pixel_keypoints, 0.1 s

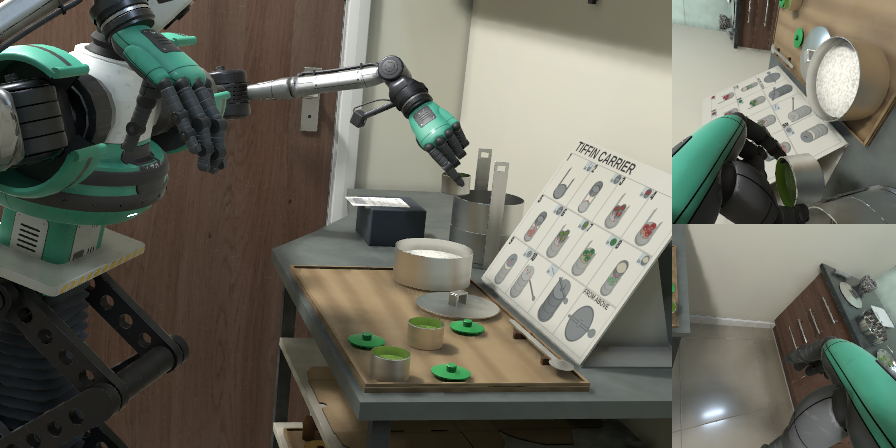R -181 -81 1239, -9 97 24, 88 19 -43, 96, tips 15 -12 123, 21 106 124, 4 106 125, -13 107 122, -28 104 102. L 213 -85 1997, 56 79 26, -8 -26 96, 31, tips 15 -13 124, 15 -75 125, 6 -45 63, -10 -43 56, -22 -42 50. Base. Camera 535, 8 -97 -23

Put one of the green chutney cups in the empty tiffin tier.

R343227500i500500500r500500500 L579341521612418518616424526t501484498i502515497m500500500r500500500l501501501 B500500500
